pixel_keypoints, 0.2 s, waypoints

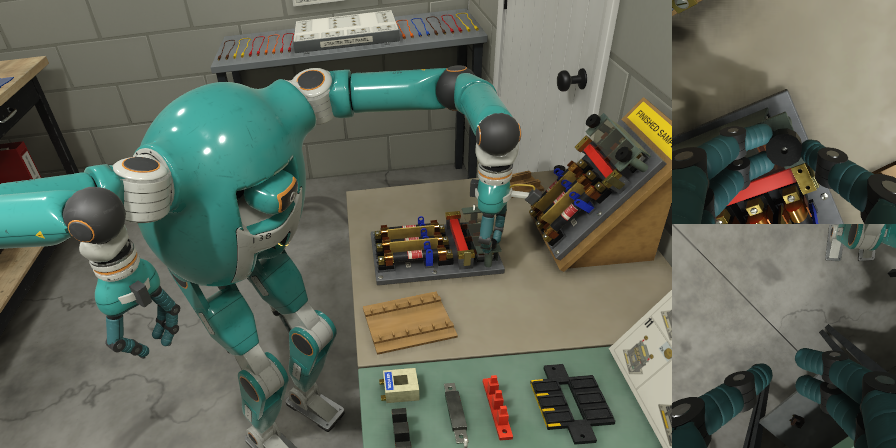R -279 177 830, 11 80 59, 63 -51 59, 17, tips 0 -17 145, 12 16 146, -12 16 147. L 302 32 1083, 10 80 60, -41 58 -70, 19, tips 0 21 145, 12 -17 147, -12 -14 147. Base. Camera 772, -11 -80 -59

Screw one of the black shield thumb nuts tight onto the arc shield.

R290585500307683502325662498t500501500i500499500m500499500 L655447500650528505652518495t500491497i500508497m500507497 B500500500
